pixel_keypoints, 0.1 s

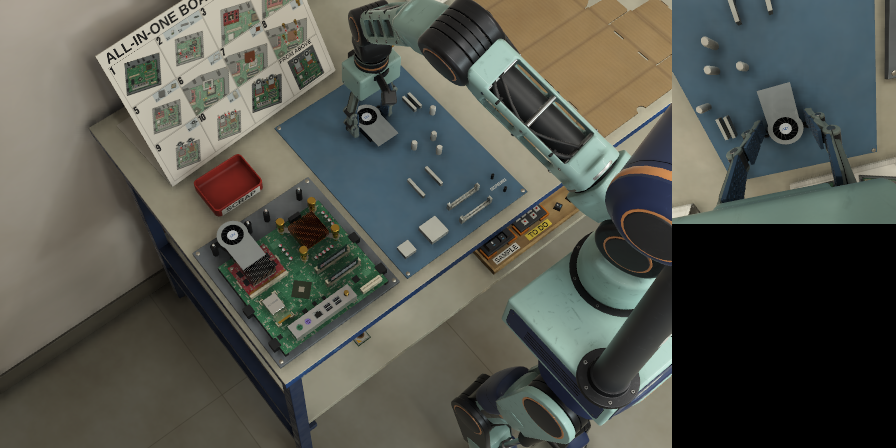R 67 -213 1799, 2 47 88, -79 54 -27, 70. Base. Camera 1521, -2 -47 -88

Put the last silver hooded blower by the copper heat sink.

R533284500547325499518353501 B500500500
